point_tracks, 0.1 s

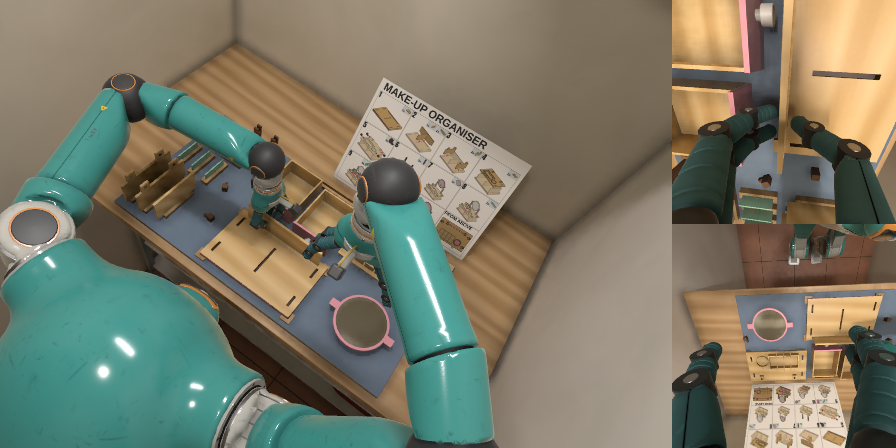R 22 79 740, -17 52 84, -82 -55 17, 126, tips 0 -75 146, 12 74 147, -12 74 147. L -160 -14 1095, -11 47 88, -57 69 -44, 15, tips 0 16 145, 12 -15 146, -12 -15 146. Base. Camera 1020, 17 -52 -84
0: (365.8, 235.1, 0.640)
1: (386.7, 298.2, 0.728)
2: (311.7, 246.9, 0.753)
3: (0.000, -0.075, 0.146)
4: (0.012, 0.074, 0.147)
5: (-0.012, 0.074, 0.147)
10: (266.9, 190.6, 0.990)
11: (263.2, 222.2, 1.088)
12: (272.4, 212.2, 1.103)
13: (0.000, 0.016, 0.145)
14: (0.012, -0.015, 0.146)
15: (-0.012, -0.015, 0.146)
base: (0.000, 0.000, 0.000)

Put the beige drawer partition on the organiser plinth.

10: (267.1, 189.1, 0.985)
11: (263.2, 221.2, 1.083)
12: (272.7, 210.8, 1.098)
